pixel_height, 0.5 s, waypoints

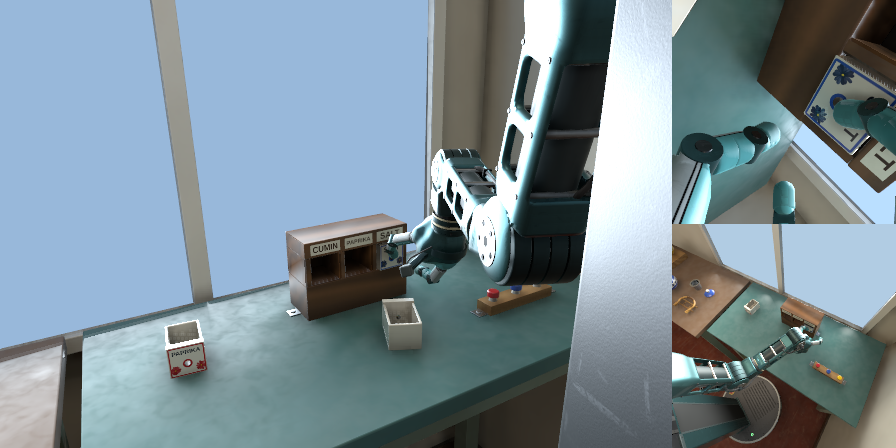R 147 343 832, -20 64 74, -18 -77 62, 58, tips 0 -13 153, 42 24 152, -44 25 153. Base. Camera 430, -1 30 95, 100 4 0

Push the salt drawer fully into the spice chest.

R416260087500500500503t500494500i497498501m507496500 B500500500
